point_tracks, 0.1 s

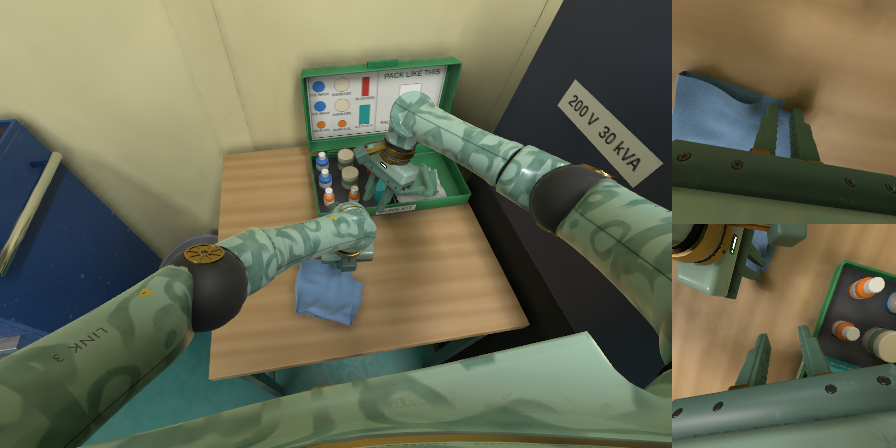R 88 -53 701, -24 69 68, -62 -65 44, 33. L 19 97 746, -5 44 90, 100 -5 8, 14. Base. Head -11 56. Camera 688, 0 -56 -83
0: (392.7, 156.1, 0.619)
1: (381.4, 207.3, 0.689)
2: (365.8, 193.0, 0.712)
10: (346.8, 244.1, 0.638)
11: (349.6, 262.1, 0.747)
12: (335.7, 263.0, 0.744)
base: (0.000, 0.000, 0.000)
head: (-0.199, 0.980)

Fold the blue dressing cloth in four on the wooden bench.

0: (392.6, 156.0, 0.619)
1: (381.3, 207.2, 0.689)
2: (365.7, 192.9, 0.713)
10: (344.8, 244.9, 0.640)
11: (347.4, 262.9, 0.749)
12: (334.6, 263.7, 0.746)
base: (0.000, 0.000, 0.001)
head: (-0.198, 0.980)
